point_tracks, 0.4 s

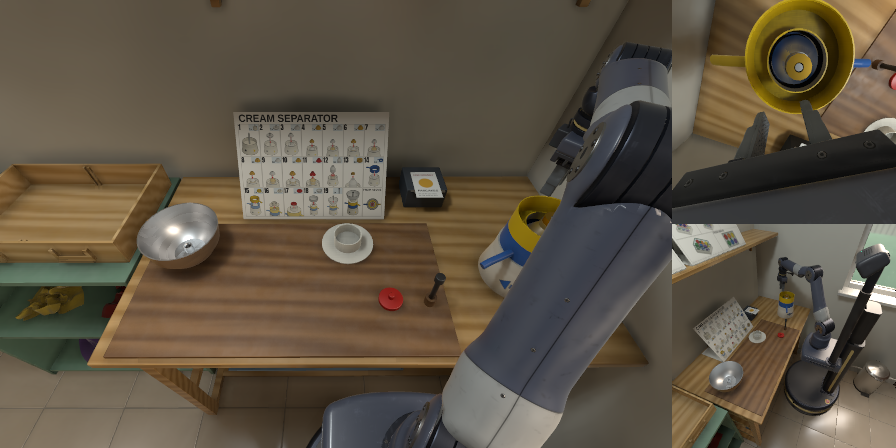R 448 -83 636, -1 67 74, -74 50 -46, 42. Base. Head 0 48. Camera 680, 0 -67 -74
0: (588.6, 130.9, 0.547)
1: (558.7, 176.3, 0.650)
2: (546.1, 189.5, 0.622)
base: (0.000, 0.000, 0.000)
head: (0.003, 0.837)

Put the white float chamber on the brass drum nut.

0: (523.1, 142.0, 0.575)
1: (510.0, 179.1, 0.689)
2: (484.2, 202.3, 0.639)
head: (0.004, 0.837)
